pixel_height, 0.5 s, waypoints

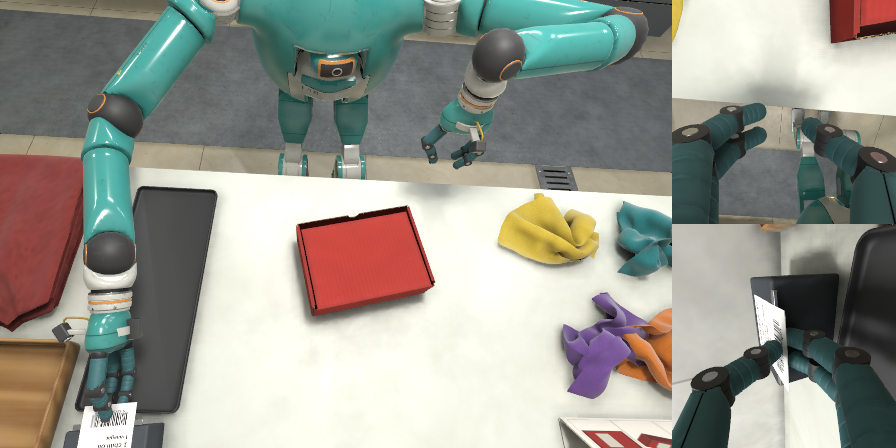R -301 666 -2, 6 36 -93, -3 93 36, 1, tips 0 -10 146, 12 6 147, -12 11 146. L 264 604 447, 0 100 -6, -100 0 -2, 30, tips 0 24 145, 12 -23 147, -12 -23 146. Base. Camera 742, 6 90 43, 100 -7 0

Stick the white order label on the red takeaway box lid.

R089403139518500501499t500505497i500494498m500494499 L445157138500500500501t500500500i500500499m500500500 B500500500
